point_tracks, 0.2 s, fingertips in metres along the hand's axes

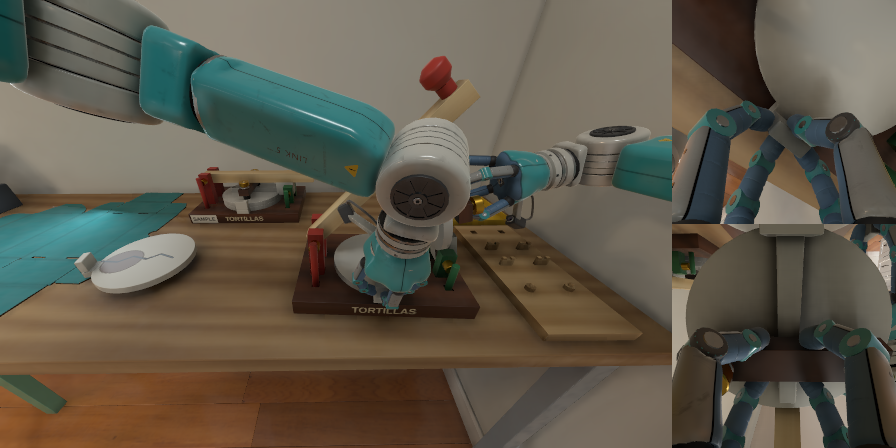R 184 -51 364, -96 22 18, -23 -21 -95, 36, tips 0 -23 123, 24 0 122, 0 26 122, -26 0 123. L 76 101 345, 1 67 74, 3 -74 67, 6, tips 0 12 122, 18 0 122, 0 -7 122, -20 0 122. Base. Head 14 31. Camera 326, 0 -85 -52
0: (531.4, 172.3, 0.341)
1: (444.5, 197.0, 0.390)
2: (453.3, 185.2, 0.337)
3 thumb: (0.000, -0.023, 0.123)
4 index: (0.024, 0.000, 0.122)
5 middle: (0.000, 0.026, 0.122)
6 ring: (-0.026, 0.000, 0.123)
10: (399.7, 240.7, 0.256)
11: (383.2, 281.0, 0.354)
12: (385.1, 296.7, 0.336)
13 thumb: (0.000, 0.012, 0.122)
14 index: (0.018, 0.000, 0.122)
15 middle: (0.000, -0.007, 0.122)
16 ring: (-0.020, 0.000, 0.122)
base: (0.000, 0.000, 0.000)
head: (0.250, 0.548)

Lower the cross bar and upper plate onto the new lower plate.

0: (531.9, 171.4, 0.340)
1: (445.7, 194.8, 0.382)
2: (452.2, 185.9, 0.343)
3 thumb: (-0.001, 0.003, 0.109)
4 index: (-0.008, -0.002, 0.103)
5 middle: (-0.005, -0.010, 0.099)
6 ring: (0.011, -0.002, 0.098)
10: (399.2, 240.3, 0.256)
11: (383.0, 282.5, 0.351)
12: (384.5, 294.7, 0.338)
13 thumb: (0.000, -0.013, 0.103)
14 index: (-0.013, 0.002, 0.098)
15 middle: (0.000, 0.023, 0.094)
16 ring: (0.012, 0.002, 0.097)
